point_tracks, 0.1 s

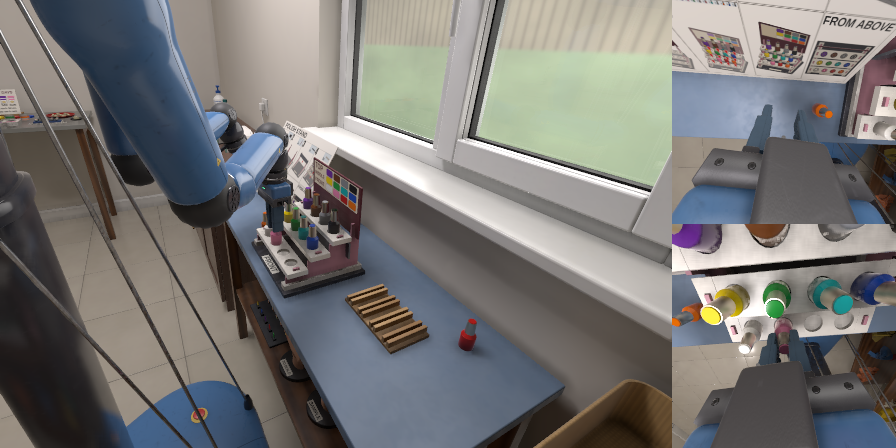R -157 2 894, -4 89 46, 56 40 -73, 17. L -257 -132 1103, 29 78 56, 37 44 -81, 34. Base. Camera 535, 3 -89 -46
0: (272.4, 180.4, 0.839)
1: (271.6, 221.0, 0.908)
2: (277.8, 226.8, 0.881)
10: (238.2, 148.0, 1.036)
11: (256.3, 184.7, 1.081)
12: (253.3, 178.9, 1.124)
base: (0.000, 0.000, 0.000)

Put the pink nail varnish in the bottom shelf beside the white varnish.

0: (272.4, 182.5, 0.841)
1: (270.3, 221.6, 0.916)
2: (279.4, 230.1, 0.877)
10: (238.2, 148.0, 1.036)
11: (256.3, 184.7, 1.081)
12: (253.2, 178.9, 1.124)
